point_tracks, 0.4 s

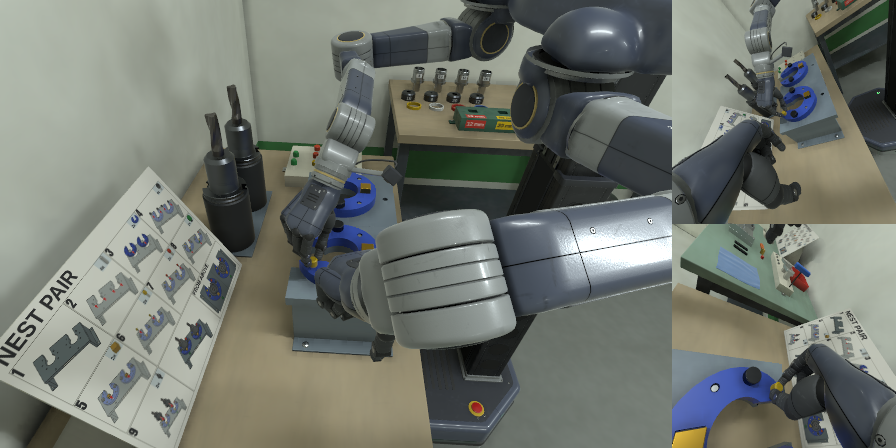R -45 60 679, -10 77 63, -54 49 -69, 2, tips 21 35 124, 16 58 125, 6 45 63, -10 43 56, -22 42 51. L 35 117 433, -3 77 64, 29 62 -73, 34, tips 15 -13 124, 15 -80 125, 6 -44 74, -10 -40 66, -21 -39 59. Base. Camera 656, 3 -77 -64
0: (314.5, 202.8, 0.603)
1: (313.9, 252.8, 0.686)
2: (306.9, 259.5, 0.671)
3: (0.021, 0.035, 0.124)
4: (0.016, 0.058, 0.125)
5: (0.006, 0.045, 0.063)
6: (-0.010, 0.043, 0.056)
7: (-0.022, 0.042, 0.051)
10: (375.6, 249.4, 0.356)
11: (373.8, 344.1, 0.414)
12: (357.4, 306.2, 0.453)
13: (0.015, -0.013, 0.124)
14: (0.015, -0.080, 0.125)
15: (0.006, -0.044, 0.074)
16: (-0.010, -0.040, 0.066)
17: (-0.021, -0.039, 0.059)
base: (0.000, 0.000, 0.000)

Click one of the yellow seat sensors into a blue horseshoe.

0: (315.0, 209.6, 0.613)
1: (314.1, 258.5, 0.695)
2: (307.7, 264.6, 0.681)
3: (0.022, 0.070, 0.106)
4: (0.024, 0.022, 0.104)
5: (0.006, 0.045, 0.064)
6: (-0.010, 0.043, 0.055)
7: (-0.021, 0.041, 0.051)
10: (375.9, 248.7, 0.356)
11: (374.0, 343.5, 0.413)
12: (357.6, 305.7, 0.452)
15: (0.007, -0.044, 0.074)
16: (-0.010, -0.040, 0.065)
